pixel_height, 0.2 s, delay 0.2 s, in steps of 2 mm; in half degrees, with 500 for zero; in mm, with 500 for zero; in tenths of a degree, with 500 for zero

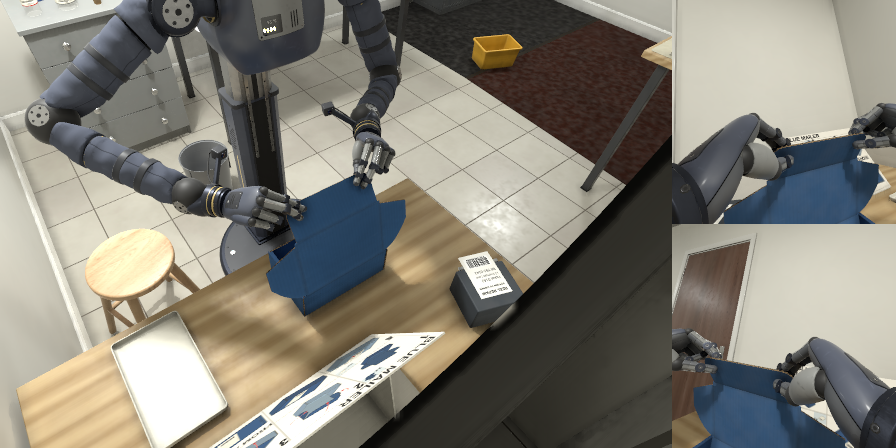R -67 617 553, 90 43 -3, 36 -78 -51, 0, tips 17 40 124, 24 54 126, 7 51 125, -10 41 57, -22 41 51. L 57 618 641, -25 43 -87, -38 78 50, 0, tips 15 -41 124, 24 -55 126, 6 -53 124, -10 -42 57, -22 -42 52. Base. Camera 1665, 1 76 65, 100 -1 0

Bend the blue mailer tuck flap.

R293219506479500485501t498514495i496486495m499491496r500501499l500500499 L352189506480500484500t501485494i498512496m500507497r500500500l500500499 B500500500
